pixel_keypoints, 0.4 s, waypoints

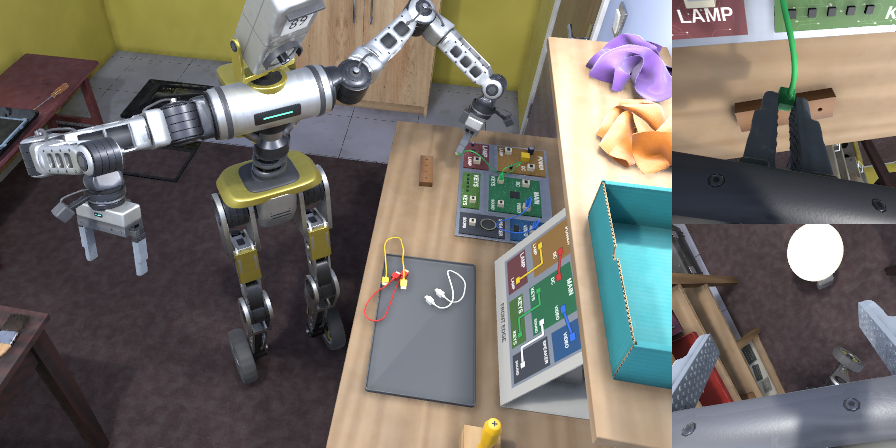R -418 69 1105, -4 89 45, -92 -21 34, 110. L 377 -229 1747, -31 74 59, -39 47 -79, 11. Base. Camera 1167, 0 -71 -70

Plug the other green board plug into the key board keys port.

R272467500 L639315486624375478629374472 B500500500
